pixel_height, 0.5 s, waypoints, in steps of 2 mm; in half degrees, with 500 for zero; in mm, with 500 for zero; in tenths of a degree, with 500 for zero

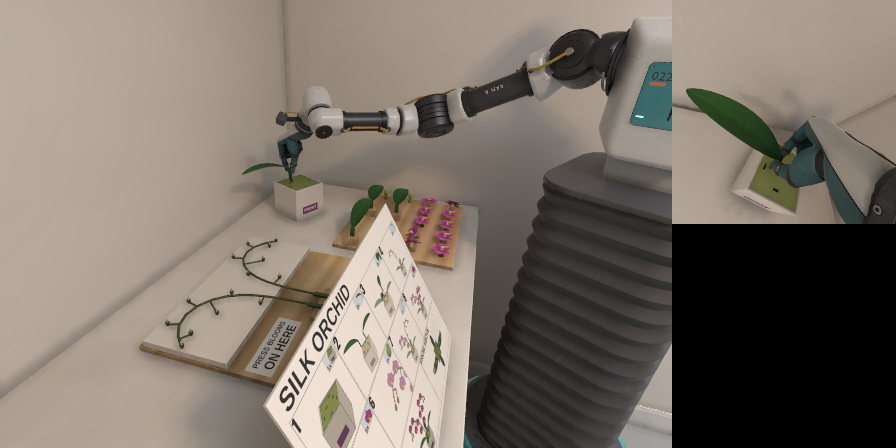R -131 373 1073, 0 100 0, -70 0 72, 0, tips 15 36 125, 16 58 126, 7 45 63, -10 43 56, -22 42 51. Base. Camera 1333, 1 46 89, 100 -2 0

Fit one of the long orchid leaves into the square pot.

R290170476498499510500t502516494i502484494m500500501r500500500l500500500 B500500500
